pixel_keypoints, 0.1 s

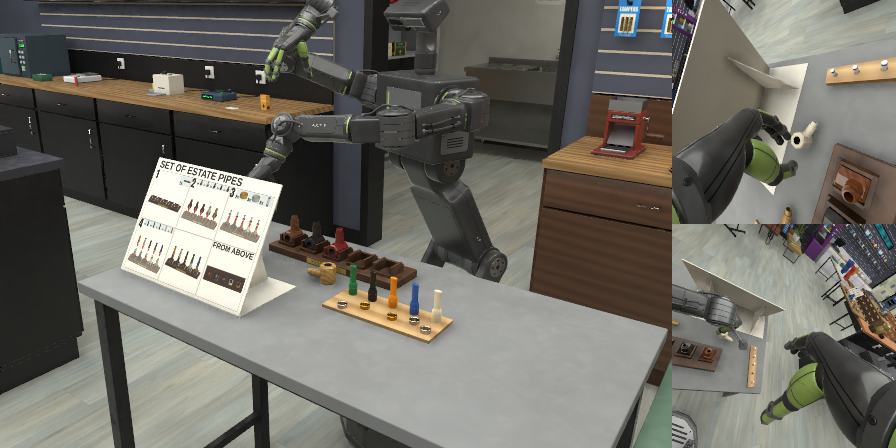R -125 -416 1744, -1 94 34, -84 18 -51, 96, tips 15 -12 123, 21 106 124, 4 106 125, -13 107 122, -28 104 102. L -188 -37 1620, 21 96 17, 95 -24 20, 32, tips 15 -23 124, 24 -71 125, 7 -70 125, -10 -40 66, -21 -39 60. Base. Camera 642, 1 -94 -34

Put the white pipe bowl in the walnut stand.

R454213500 L411415510433478504411485499t500500500i500500500m500500500l500500500 B500500500
